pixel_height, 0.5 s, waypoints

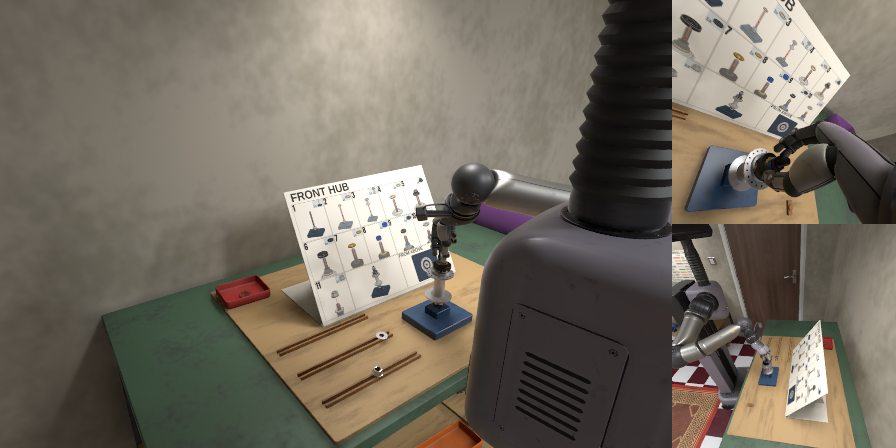R 211 378 780, -1 100 -2, -4 2 100, 25, tips 13 20 104, 20 58 106, 5 59 106, -8 34 54. Base. Camera 549, 0 37 93, 100 1 0

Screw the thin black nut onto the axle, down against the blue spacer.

R442253171502364501500t500500500i500500500m500500500r500500500 B500500500
